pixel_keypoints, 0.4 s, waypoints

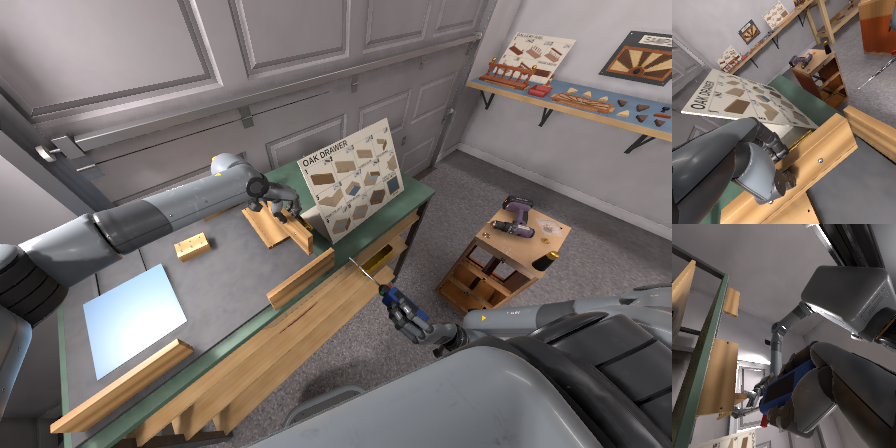R 159 210 570, -64 -64 43, -59 5 -80, 36, tips 17 20 123, 26 71 125, 6 75 125, -14 68 121. L -145 -20 679, -4 68 73, -79 43 -44, 11, tips 17 -34 123, 25 -62 124, 6 -61 125, -14 -60 121. Base. Camera 634, 0 -66 -75

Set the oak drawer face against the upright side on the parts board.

R584684533551621521544629543t506544482i498472490m499482494r498500500 L457449535459495535464491527t507459478i498526487m500514493r499506498 B500500500
